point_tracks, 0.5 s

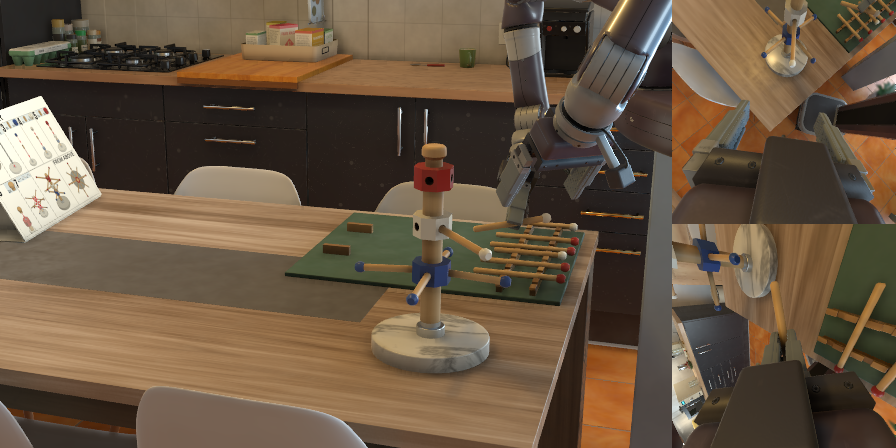R 336 -7 1926, -25 88 -40, -6 40 91, 11. L 271 -46 1355, -22 59 78, 94 -10 34, 94. Base. Camera 1445, -1 -96 -29
0: (524.0, 164.7, 1.975)
1: (514.9, 215.9, 1.912)
2: (511.4, 222.5, 1.940)
10: (575.1, 128.9, 1.262)
11: (575.7, 184.8, 1.375)
12: (501.3, 192.7, 1.336)
base: (0.000, 0.000, 0.000)

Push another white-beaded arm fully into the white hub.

0: (500.6, 168.1, 1.866)
1: (505.3, 209.7, 1.774)
2: (502.0, 217.7, 1.788)
10: (575.0, 129.2, 1.262)
11: (575.6, 184.9, 1.374)
12: (501.1, 192.9, 1.336)
